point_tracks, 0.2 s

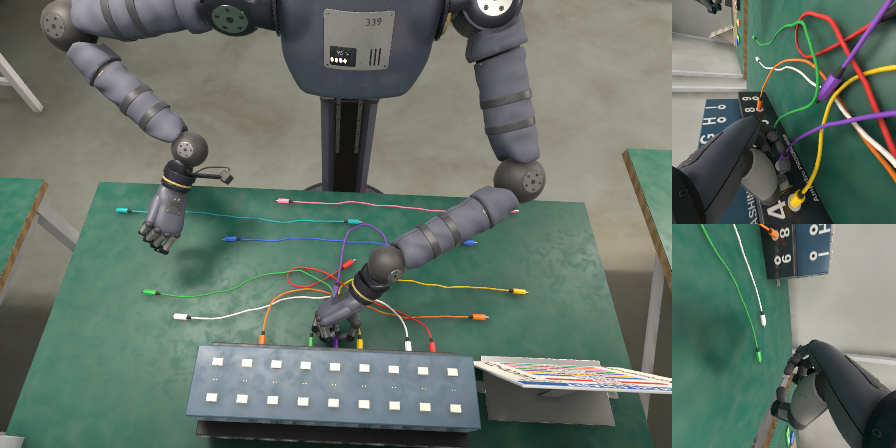R -401 32 948, -69 48 54, 22 85 -48, 10, tips 18 29 107, 17 65 108, 7 44 74, -10 41 66, -22 39 60. L -1 255 916, 2 94 34, 100 1 -8, 2, tips 18 -35 106, 19 -59 108, 7 -45 62, -10 -43 56, -22 -41 51. Base. Camera 1760, 2 -49 -87
0: (180.3, 210.7, 0.883)
1: (153.7, 231.8, 0.956)
2: (153.9, 243.5, 0.941)
3: (0.018, 0.029, 0.107)
4: (0.017, 0.065, 0.108)
5: (0.007, 0.044, 0.074)
6: (-0.010, 0.041, 0.066)
7: (-0.022, 0.039, 0.060)
10: (333.4, 292.3, 0.876)
11: (339.5, 342.3, 0.915)
12: (329.5, 341.9, 0.917)
13: (0.018, -0.035, 0.106)
14: (0.019, -0.059, 0.108)
15: (0.007, -0.045, 0.062)
16: (-0.010, -0.043, 0.056)
17: (-0.022, -0.041, 0.051)
base: (0.000, 0.000, 0.000)

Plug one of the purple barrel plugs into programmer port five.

0: (180.3, 211.0, 0.883)
1: (153.6, 232.0, 0.956)
2: (153.9, 243.7, 0.942)
3: (0.017, 0.029, 0.107)
7: (-0.021, 0.039, 0.060)
10: (333.8, 294.6, 0.874)
11: (339.6, 344.6, 0.913)
12: (330.2, 344.3, 0.915)
13: (0.020, -0.058, 0.091)
14: (0.024, -0.038, 0.093)
17: (-0.022, -0.042, 0.050)
